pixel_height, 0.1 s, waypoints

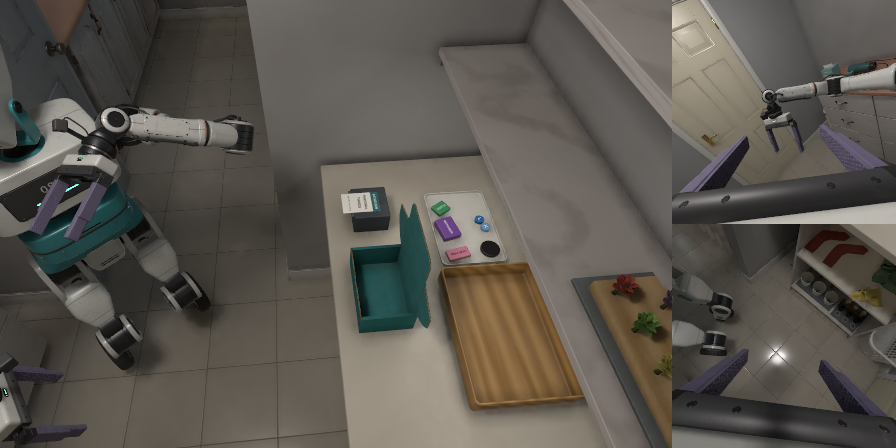R -559 947 236, 28 93 23, 64 0 -77, 128. L -557 697 501, -28 29 -91, -85 37 38, 128. Base. Camera 1089, 1 80 60, 100 -1 0

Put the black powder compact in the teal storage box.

R065402142500501501500 L054229392 B507500503
